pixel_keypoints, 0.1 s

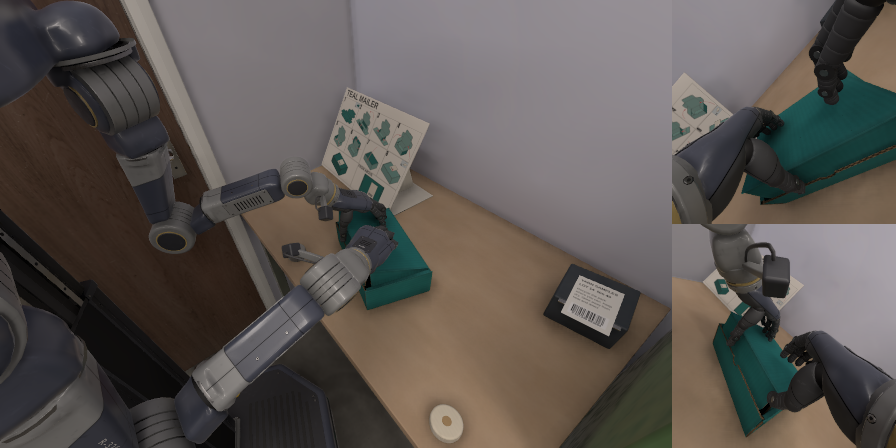R 70 70 673, 19 41 89, 45 -85 29, 58, tips 15 10 124, 21 83 125, 4 84 125, -13 84 122, -27 86 109. L 68 17 799, 21 71 68, -93 36 -9, 95, tips 14 7 124, 21 -102 125, 3 -104 124, -13 -101 122, -28 -99 105. Base. Camera 649, -12 -74 -66

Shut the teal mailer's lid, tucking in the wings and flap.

R524516501523571501538524501t500500500i500500500m500500500r500500500l500500500 L518456506507520505542501505t500497501i500505501m500507501r500500500l500499499 B500500500
